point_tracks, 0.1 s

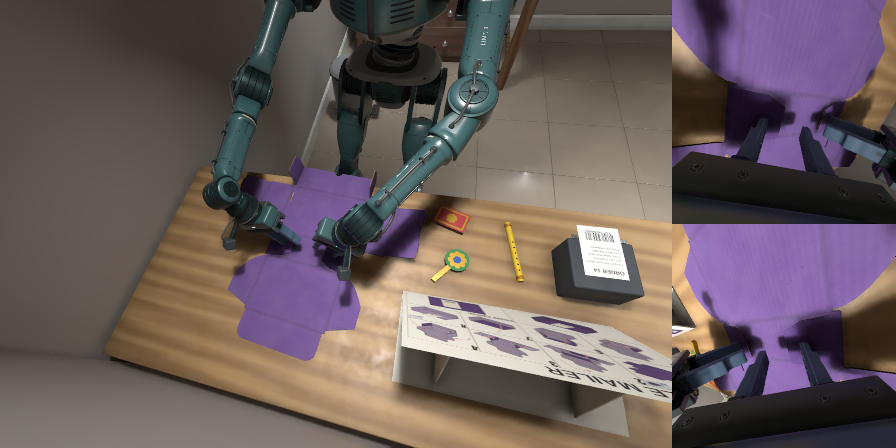R -120 40 786, 59 51 63, -74 4 67, 44. L -24 61 762, -36 30 88, -88 -41 -22, 45. Base. Camera 726, -13 -47 -88
0: (252.4, 214.1, 0.711)
1: (296.3, 238.6, 0.765)
2: (280.2, 238.9, 0.808)
10: (344.0, 234.7, 0.656)
11: (313.6, 242.2, 0.755)
12: (336.9, 252.6, 0.769)
base: (0.000, 0.000, 0.000)

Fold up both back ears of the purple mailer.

0: (243.1, 207.1, 0.693)
1: (288.9, 232.5, 0.746)
2: (272.9, 233.1, 0.790)
10: (350.5, 231.5, 0.630)
11: (317.9, 239.6, 0.729)
12: (341.9, 250.4, 0.744)
